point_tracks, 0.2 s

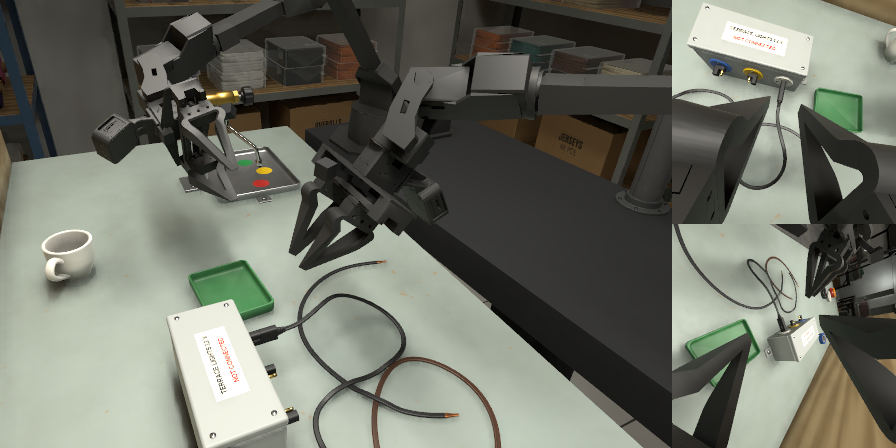R -135 -55 621, 59 75 -32, 18 -50 -85, 66. L -31 31 524, -59 79 15, -43 -46 78, 28. Camera 1256, 3 -86 -52
0: (179.7, 113.6, 0.660)
1: (226.6, 197.3, 0.658)
2: (226.3, 157.5, 0.585)
10: (374.2, 160.0, 0.507)
11: (296.7, 241.3, 0.543)
12: (314.1, 264.5, 0.506)

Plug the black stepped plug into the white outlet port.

0: (179.7, 113.7, 0.660)
1: (226.7, 197.3, 0.657)
2: (226.3, 157.8, 0.586)
10: (378.0, 151.0, 0.503)
11: (299.8, 233.4, 0.539)
12: (317.6, 256.2, 0.502)
